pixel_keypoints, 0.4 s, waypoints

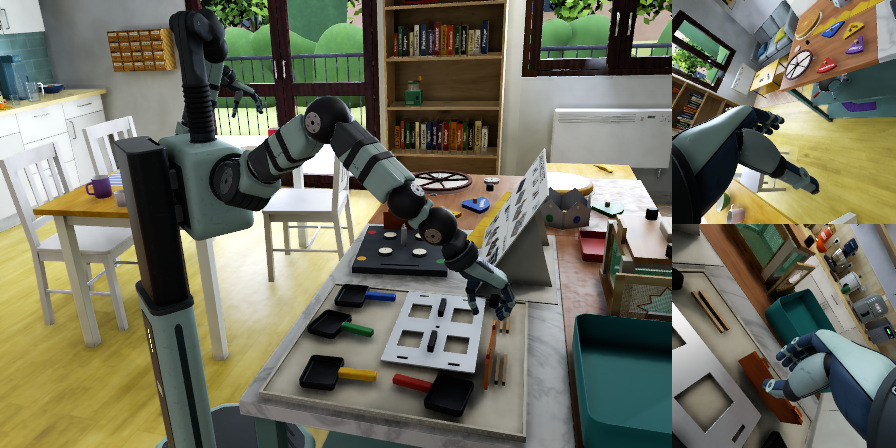R 289 163 1073, 5 93 37, 99 1 -16, 30, tips 13 18 104, 17 60 105, 3 60 105, -10 61 102. L -299 -375 1903, 5 93 36, -86 23 -46, 81, tips 13 10 103, 18 -89 104, 3 -89 105, -11 -90 102. Base. Camera 1518, -5 -93 -36

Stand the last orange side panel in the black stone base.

R661569464644654468672659463t500500500i500500500m500500500r500500501 L407279500 B500500500
